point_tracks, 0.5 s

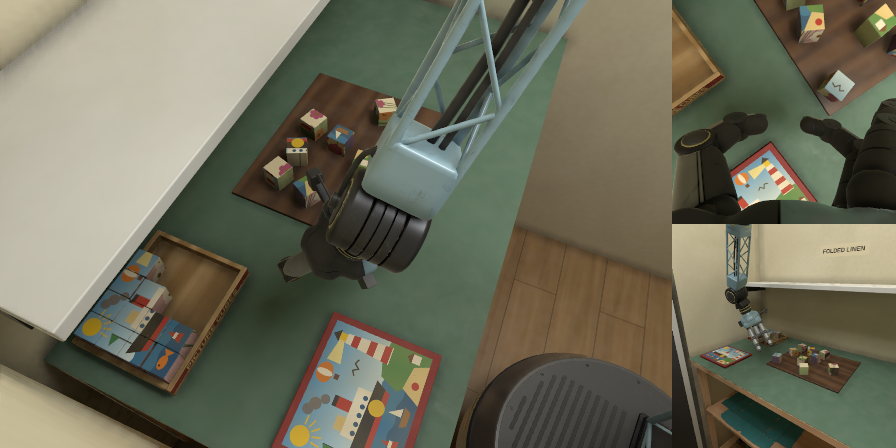R -10 44 732, -19 17 97, 89 -39 24, 39, tips 0 -32 158, 30 123 159, 0 31 160, -30 122 159. Camera 738, 1 -54 -84
0: (344.4, 241.3, 0.616)
1: (311.2, 259.5, 0.725)
2: (345.4, 243.8, 0.740)
3: (0.000, -0.032, 0.158)
4: (0.030, 0.123, 0.159)
5: (0.000, 0.031, 0.160)
6: (-0.030, 0.122, 0.159)

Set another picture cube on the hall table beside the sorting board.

0: (371.6, 170.1, 0.664)
1: (350.2, 212.6, 0.770)
2: (386.5, 212.1, 0.769)
3: (0.000, -0.032, 0.157)
4: (0.030, 0.125, 0.156)
5: (0.000, 0.030, 0.160)
6: (-0.030, 0.125, 0.156)
